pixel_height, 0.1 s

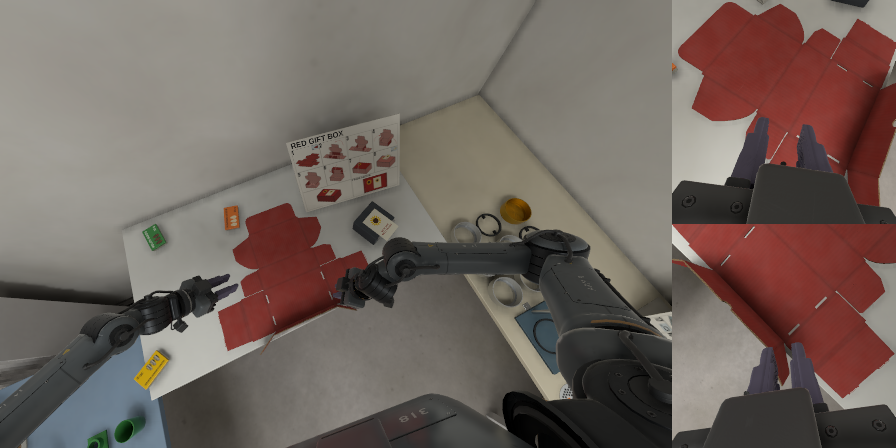R 11 767 85, -40 91 2, 20 7 98, 17. L -321 771 108, 48 75 45, 72 -5 -69, 32. Base. Camera 965, 0 93 36, 100 0 0

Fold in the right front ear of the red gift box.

R340295185496518498500 L237291182498507510504 B500500500
